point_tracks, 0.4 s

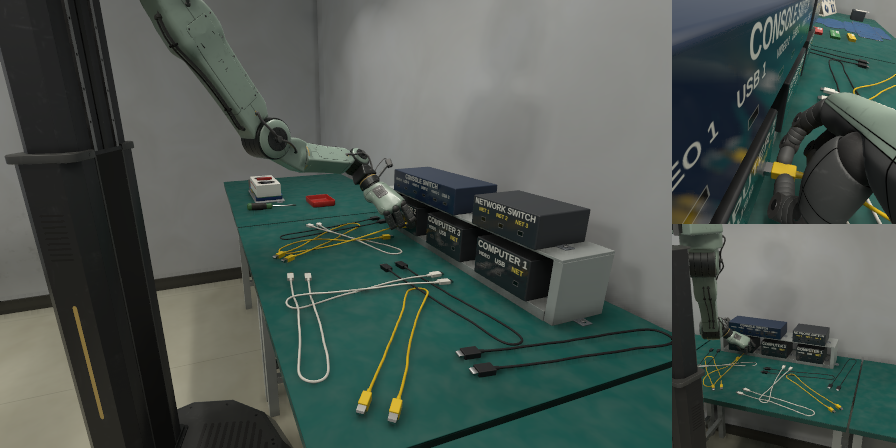R 213 14 1172, 45 82 36, 27 26 -93, 0, tips 21 43 128, 29 69 132, 8 54 75, -14 52 67. Base. Camera 1211, -2 -95 -30
0: (388.6, 194.6, 1.129)
1: (402.8, 226.6, 1.181)
2: (405.7, 228.3, 1.163)
3: (0.021, 0.043, 0.128)
4: (0.029, 0.069, 0.132)
5: (0.008, 0.054, 0.075)
6: (-0.014, 0.052, 0.067)
base: (0.000, 0.000, 0.000)

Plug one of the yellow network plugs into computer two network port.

0: (389.2, 194.2, 1.130)
1: (403.4, 226.1, 1.183)
2: (406.2, 227.8, 1.165)
3: (0.026, 0.060, 0.119)
4: (0.028, 0.050, 0.119)
